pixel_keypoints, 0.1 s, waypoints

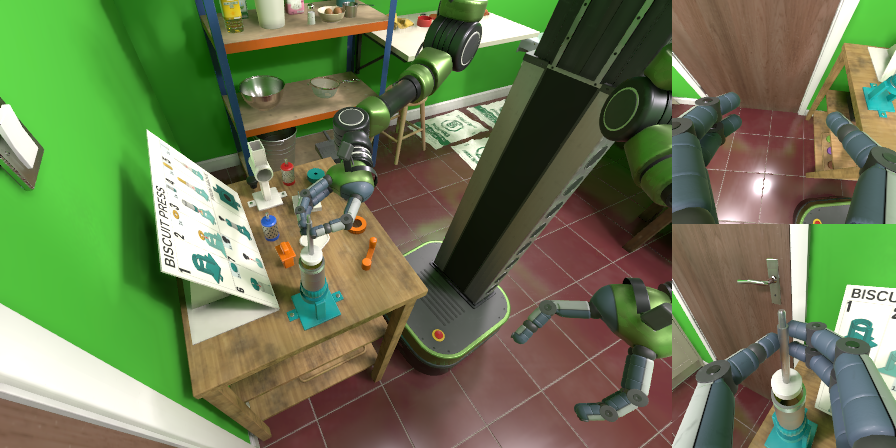R -40 4 506, -58 71 -41, -81 -46 35, 4, tips 0 -11 145, 12 10 146, -12 10 147. L 282 188 397, -74 64 20, -43 -68 59, 82, tips 0 50 146, 12 -49 147, -12 -49 147. Base. Camera 662, 1 -66 -76

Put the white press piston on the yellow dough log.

R515434501480509503470500500t500513495i500490496m500488495 L802633499685662500752775500t500500500i500500500m500500500 B500501500
